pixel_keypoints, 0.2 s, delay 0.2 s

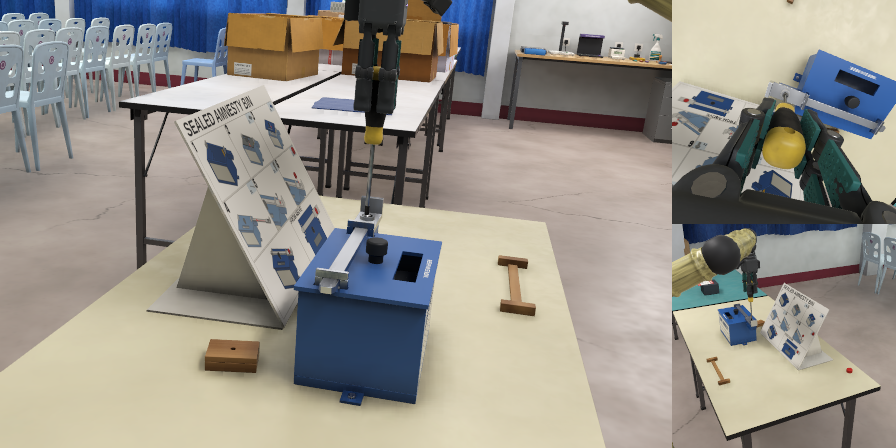R 53 -170 945, -8 95 30, -15 29 -95, 31. Camera 425, 7 -95 -30

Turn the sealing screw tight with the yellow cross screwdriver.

R547171500553312487527313515
